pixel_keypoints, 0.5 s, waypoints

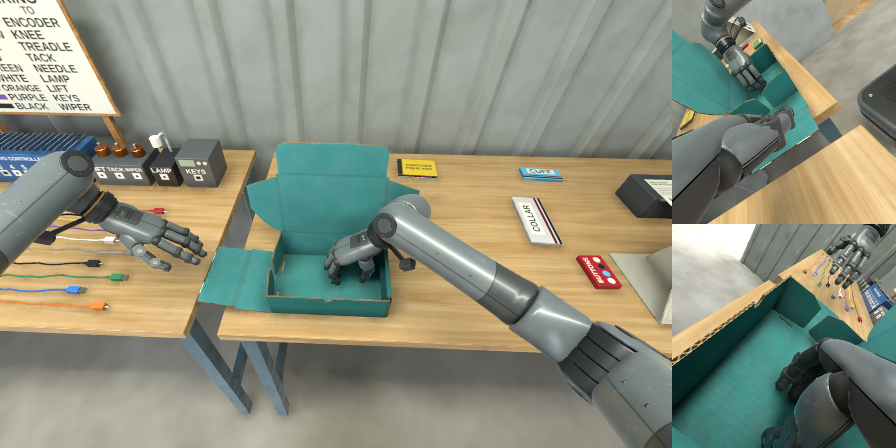R 32 124 727, 0 69 72, -100 -3 3, 41, tips 17 18 124, 26 76 124, 6 76 124, -15 76 121. L -382 76 672, -4 69 72, -100 -1 -5, 27, tips 63 -94 81, 32 -136 104, 6 -140 113, -20 -126 112. Base. Head 0 46. Camera 628, 0 -70 -72

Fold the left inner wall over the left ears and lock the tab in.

R515533511528582509499581509t502501500i500502500m500500500r500500500 L296507535309561531327561531t495492494i501493492m500487488r498482485 B500500500
